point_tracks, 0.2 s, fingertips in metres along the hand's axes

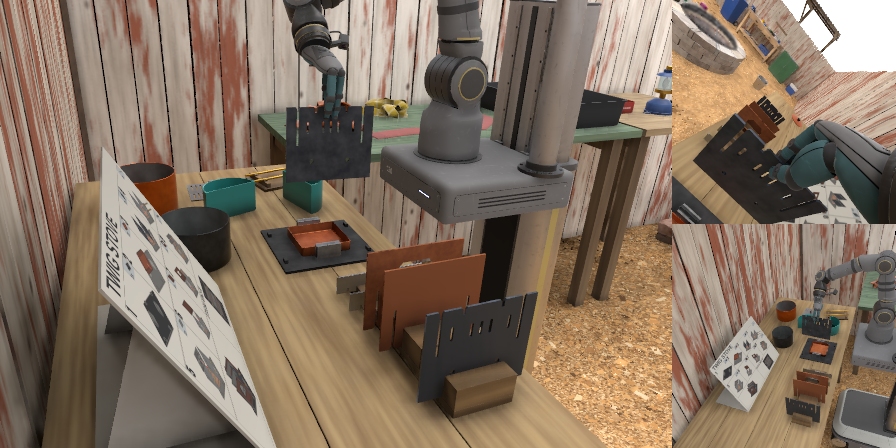R -8 -192 946, 1 97 24, 37 22 -90, 0, tips 13 32 104, 18 41 105, 2 42 105. Base. Camera 497, 3 -91 -41
0: (329.8, 37.7, 0.917)
1: (328.3, 111.1, 0.955)
2: (332.6, 111.5, 0.937)
3 thumb: (0.013, 0.032, 0.104)
4 index: (0.018, 0.041, 0.105)
5 middle: (0.002, 0.042, 0.105)
base: (0.000, 0.000, 0.000)

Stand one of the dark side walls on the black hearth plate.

0: (329.9, 67.3, 0.942)
1: (328.2, 137.7, 0.979)
2: (332.3, 138.6, 0.961)
3 thumb: (0.019, 0.066, 0.084)
4 index: (0.015, 0.018, 0.093)
5 middle: (0.005, 0.030, 0.098)
